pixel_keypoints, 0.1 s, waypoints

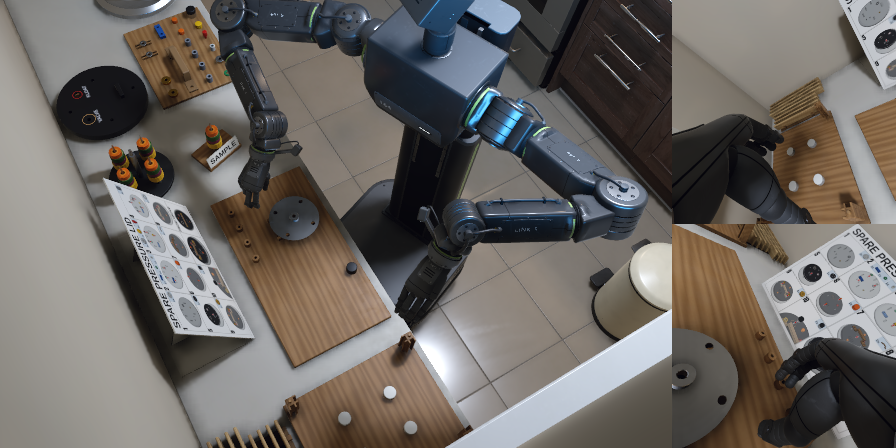R -194 -72 1640, -2 47 88, -43 79 -43, 42, tips 12 12 105, 20 66 105, 5 67 105, -8 34 55, -18 33 49. L 157 138 1288, -2 47 88, 63 -68 37, 81, tips 13 10 103, 18 -89 104, 3 -90 105, -11 -90 102, -24 -88 86. Base. Camera 1515, 2 -47 -88

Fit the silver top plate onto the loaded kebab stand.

R441432503448452505438485502t500500500i500500500m500500500r500500500l500500500 L585565500591575500562629500 B500500499
